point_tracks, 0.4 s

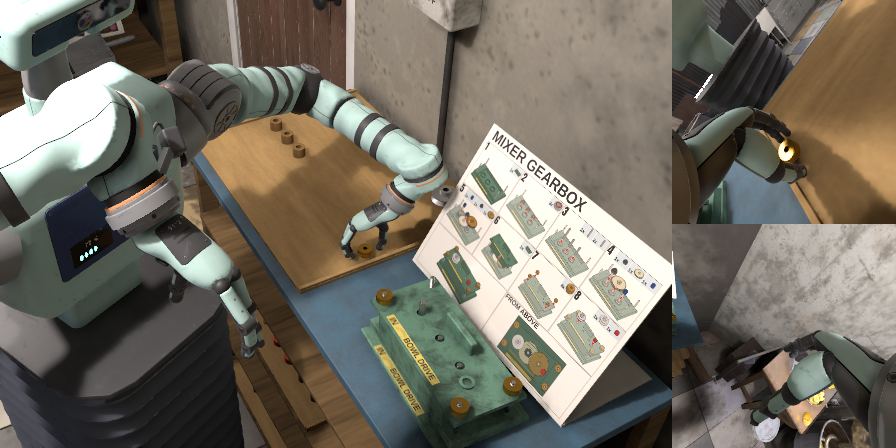R -115 87 719, 0 76 65, 80 39 -45, 81, tips 13 -10 103, 18 89 104, 3 90 105. L 56 47 1451, 0 75 66, 95 -20 23, 43, tips 13 -12 104, 20 -68 106, 6 -67 105. Base. Camera 1848, 0 -76 -65
0: (197.7, 219.0, 0.641)
1: (174.6, 293.1, 0.742)
2: (253.0, 341.2, 0.696)
3: (0.013, -0.010, 0.103)
4: (0.018, 0.089, 0.104)
5: (0.003, 0.090, 0.105)
10: (366.2, 198.5, 1.372)
11: (380.2, 244.2, 1.459)
12: (348.5, 251.1, 1.444)
13: (0.013, -0.012, 0.104)
14: (0.020, -0.068, 0.106)
15: (0.006, -0.067, 0.105)
base: (0.000, 0.000, 0.000)

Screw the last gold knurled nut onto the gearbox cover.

0: (197.5, 219.1, 0.641)
1: (174.7, 293.0, 0.742)
2: (253.0, 341.1, 0.696)
10: (366.2, 198.3, 1.372)
11: (377.5, 244.6, 1.457)
12: (351.4, 250.4, 1.445)
13: (0.013, -0.018, 0.104)
14: (0.020, -0.063, 0.105)
15: (0.006, -0.062, 0.105)
